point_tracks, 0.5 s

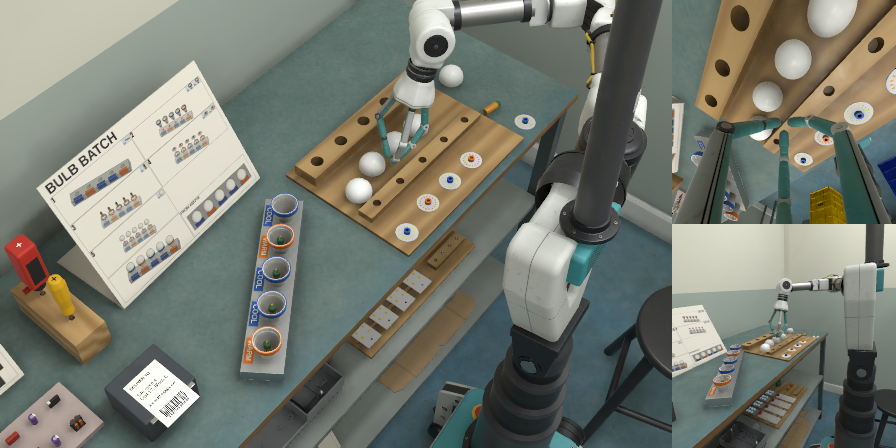R 122 -145 1894, -21 74 64, 83 49 -28, 13, tips 0 -13 200, 11 6 199, -11 7 199. Base. Camera 1488, 0 -61 -79
0: (407.7, 108.3, 1.817)
1: (386.0, 151.0, 1.899)
2: (399.1, 158.2, 1.890)
3: (0.000, -0.013, 0.200)
4: (0.011, 0.006, 0.199)
5: (-0.011, 0.007, 0.199)
base: (0.000, 0.000, 0.000)

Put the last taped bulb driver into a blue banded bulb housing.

0: (459.4, 78.8, 1.895)
1: (432.0, 122.6, 1.965)
2: (445.4, 129.4, 1.959)
3: (0.000, -0.012, 0.199)
4: (0.011, 0.007, 0.200)
5: (-0.011, 0.006, 0.199)
